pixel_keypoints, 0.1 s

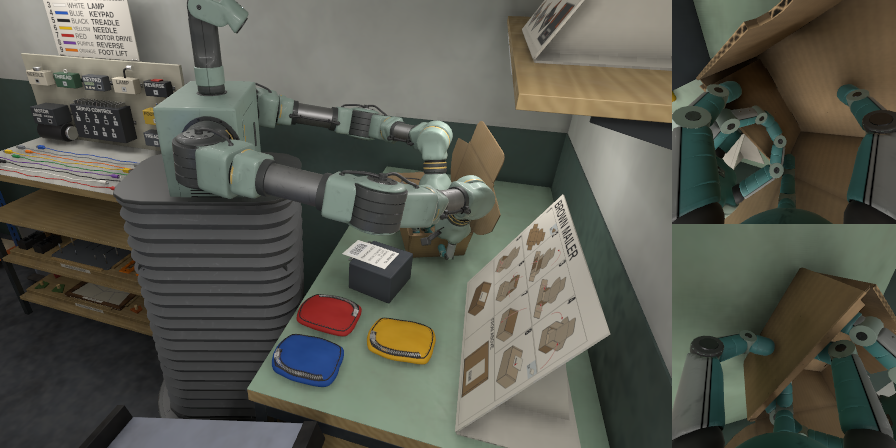R 270 46 1140, -9 43 90, -11 -90 42, 7, tips 0 -20 131, 6 4 133, -6 4 132. L 265 15 1153, 5 99 15, -13 -15 98, 121, tips 0 73 147, 60 -25 148, -63 -27 148. Base. Camera 645, 1 -87 -49

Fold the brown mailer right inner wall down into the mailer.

R616496501602531503601520500t500503499i495496496m504497497 L598441499589501504609516498t500500500i504488499m499490498 B500500500
